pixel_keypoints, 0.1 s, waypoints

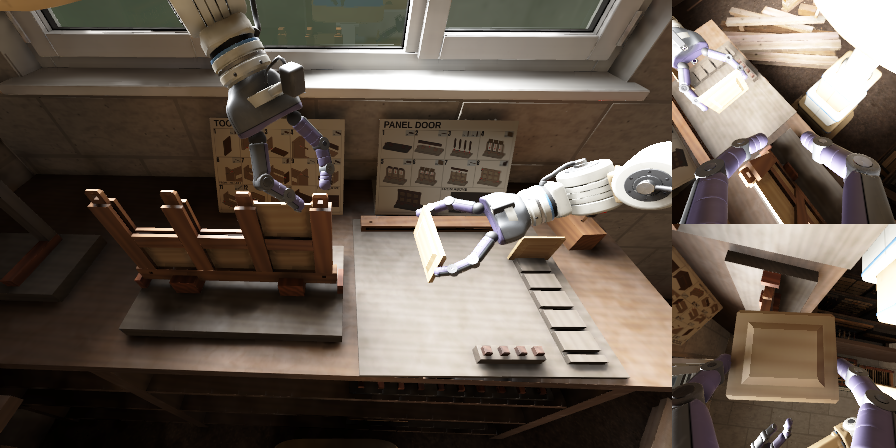R 173 28 507, -87 35 36, 7 80 -60, 108, tips 0 -63 146, 0 62 146. L -35 -46 382, 42 80 42, -64 59 -49, 35, tips 0 26 146, 0 -26 147. Base. Head 0 46. Camera 668, 0 -69 -72

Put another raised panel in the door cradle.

R615455479537483422572560448t500505501i500493501 L429327512459474507489438512t500500499i500499499 B500501499 E499500
